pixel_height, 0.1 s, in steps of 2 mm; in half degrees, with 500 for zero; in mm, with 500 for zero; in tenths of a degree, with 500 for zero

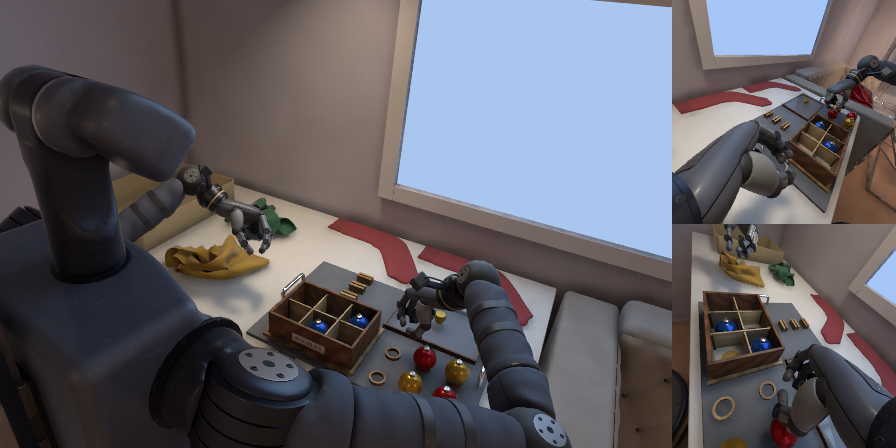R 184 658 739, -25 96 -11, -28 4 96, 4, tips 17 33 106, 18 61 108, 7 43 74, -10 40 66, -21 39 60. L -148 593 923, 32 67 -67, -90 -1 -44, 13, tips 15 -33 124, 24 -61 125, 7 -61 125, -10 -40 66, -21 -39 60. Base. Camera 1522, 3 49 87, 100 -6 0

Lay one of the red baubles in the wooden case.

R420341428497500516499t500500500m500500500r500500500l500500500 L255247465500500500501t500500500i500500500m500500500r500500500l500499500 B500500500
